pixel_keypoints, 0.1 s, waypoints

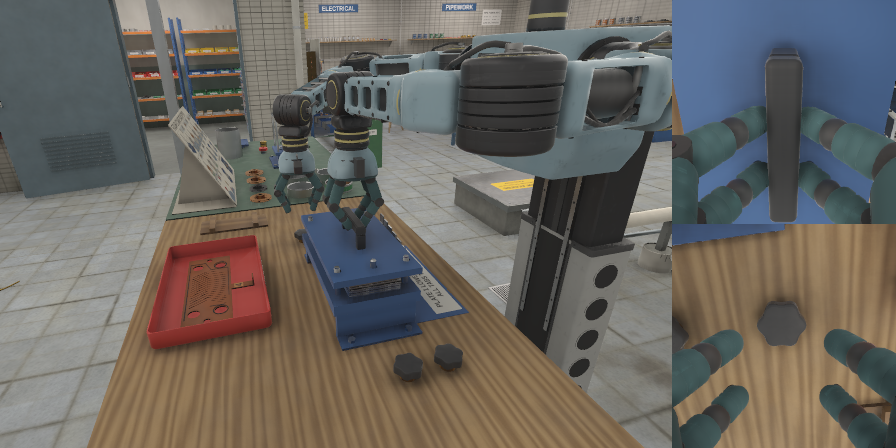R -88 -49 944, 3 91 41, -99 9 -12, 44, tips 19 -30 131, 19 30 131, -19 30 131, -19 -30 131. L 31 -11 720, 3 91 41, 97 -13 22, 11, tips 18 13 130, 19 -14 130, -19 -14 130, -19 14 130. Base. Camera 1291, -3 -91 -41

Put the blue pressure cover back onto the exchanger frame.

R459396500475467500452470501t500500499i500500501m500500501r500500500 L515396499521489499511492502t500494497i500510496m500510495r500491496 B500500500
